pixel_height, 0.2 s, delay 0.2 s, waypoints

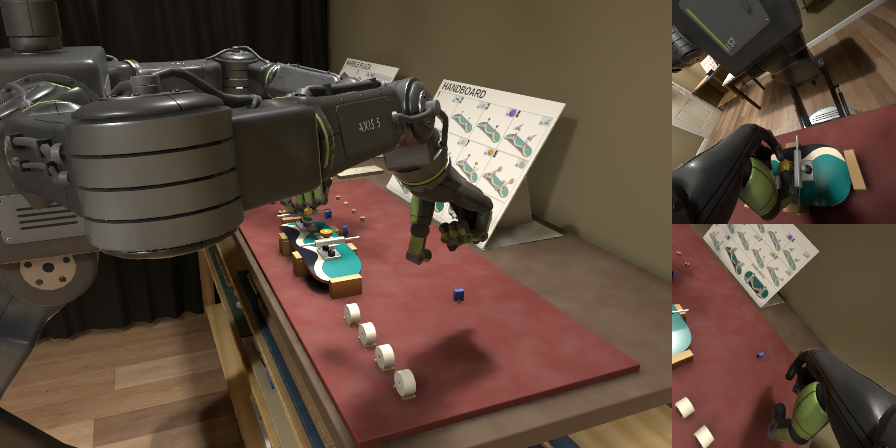R 129 294 637, -1 100 0, 77 0 64, 22, tips 17 21 107, 17 72 108, 7 43 74, -10 40 66, -22 39 60. L -54 346 946, 1 100 0, 72 0 70, 7, tips 19 -32 106, 19 -63 109, 7 -45 62, -10 -43 56, -22 -41 51. Base. Camera 425, 0 36 93, 100 1 0

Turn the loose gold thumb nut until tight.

R439257131500500500499t500500500i500500500m500500499r500500499l500500500 L307213079500474501505t500503500i500497500m500501501r501500500l501501501 B500500500
